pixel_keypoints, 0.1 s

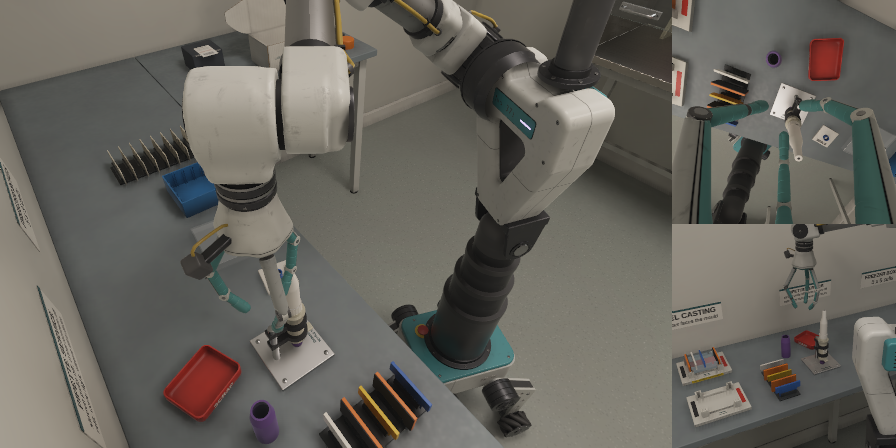R -92 112 562, -2 71 71, -47 -63 62, 48, tips 0 -30 200, 26 15 200, -26 15 200. Camera 732, 1 -70 -71

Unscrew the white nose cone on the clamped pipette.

R437470554455586552435540541t500500500i500500500m500500500
